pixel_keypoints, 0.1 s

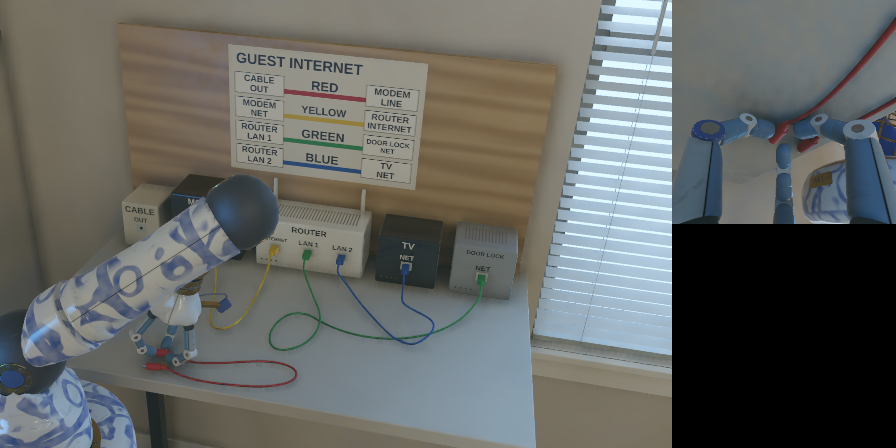R -318 238 1316, -34 87 36, -6 37 -93, 23, tips 0 -20 132, 17 10 132, -17 9 133. Base. Camera 848, 4 -88 -47

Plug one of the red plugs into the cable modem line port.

R342614501328687499321704503t500500499i500500500m500500500 B500500500
